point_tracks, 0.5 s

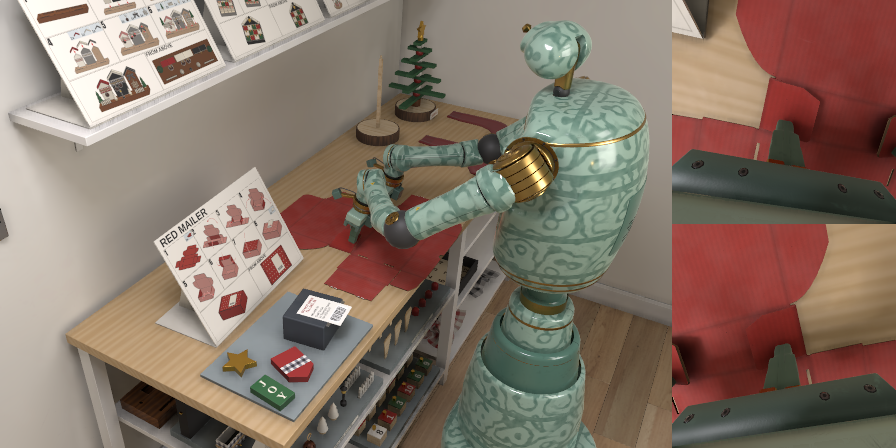R 137 -41 2126, -22 74 63, 52 -46 72, 0. L 50 42 1995, -23 74 63, 50 -47 73, 0. Base. Camera 1143, 1 -84 -54
0: (389.2, 180.2, 2.050)
1: (377.2, 211.4, 2.118)
2: (380.2, 208.6, 2.133)
10: (362.4, 206.4, 1.919)
11: (353.7, 235.5, 2.002)
12: (350.5, 238.8, 1.987)
base: (0.000, 0.000, 0.000)

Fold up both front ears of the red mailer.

0: (404.3, 151.8, 2.048)
1: (391.7, 184.0, 2.117)
2: (394.6, 181.3, 2.131)
10: (357.6, 194.8, 1.826)
11: (348.8, 225.8, 1.910)
12: (345.3, 229.2, 1.895)
